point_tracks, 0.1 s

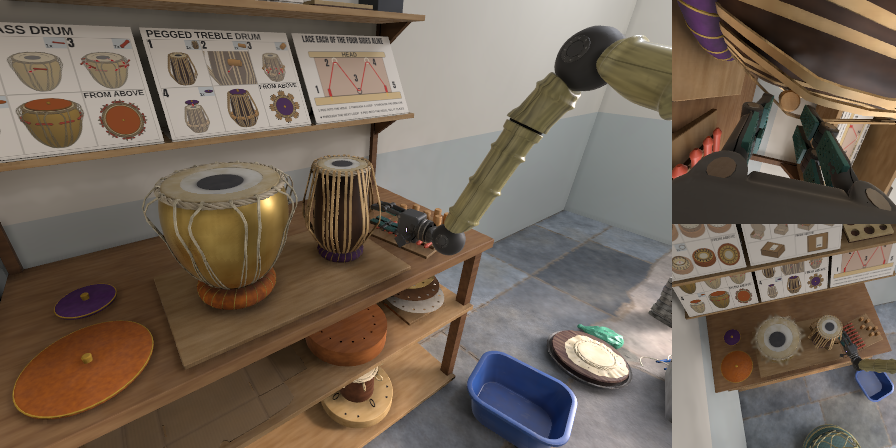R 136 -33 1053, -73 -32 61, 1 -89 -46, 38. Base. Camera 581, 1 -89 -46
0: (412.0, 224.9, 0.980)
1: (378.0, 220.8, 1.066)
2: (379.2, 203.9, 1.040)
base: (0.000, 0.000, 0.000)

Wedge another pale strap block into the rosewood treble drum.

0: (414.2, 225.4, 0.976)
1: (379.9, 221.2, 1.063)
2: (381.2, 204.2, 1.036)
